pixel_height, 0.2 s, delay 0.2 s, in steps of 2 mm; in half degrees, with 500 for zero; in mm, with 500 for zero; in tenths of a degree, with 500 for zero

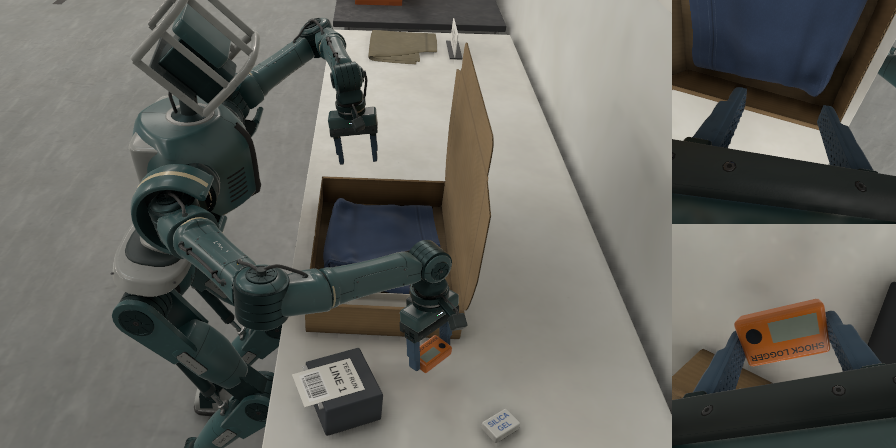R 188 931 807, 9 99 -12, -76 -1 -65, 74. L 61 816 1319, 15 99 -1, -99 15 6, 70. Base. Camera 1811, 1 61 79, 100 -1 0

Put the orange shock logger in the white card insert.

R425340450500509500490 L357156497 B500500500
